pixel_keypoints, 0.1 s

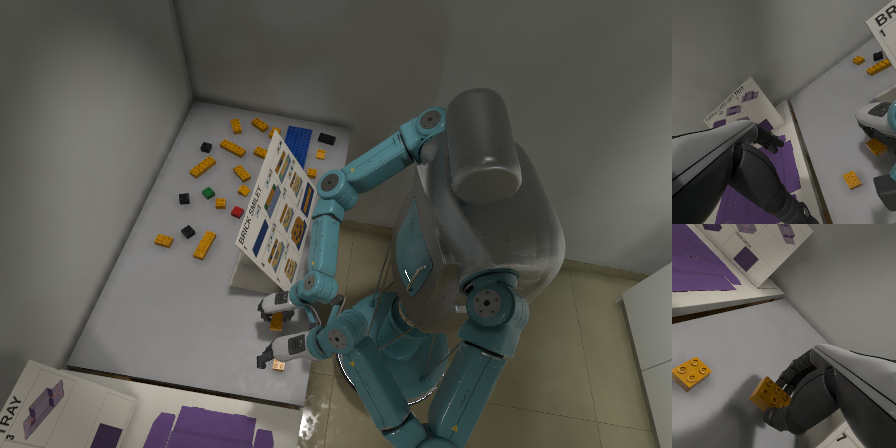R -167 261 1207, -12 55 83, -99 -13 -5, 26, tips 16 23 125, 21 64 126, 4 65 126. L -105 302 978, -11 54 83, 99 -5 15, 96, tips 15 12 123, 21 -106 124, 4 -106 125. Base. Camera 1232, 11 -55 -83

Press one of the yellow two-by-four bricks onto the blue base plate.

R439590467445618470434617469t501517496i499489497m500493498 L454672500 B500500500
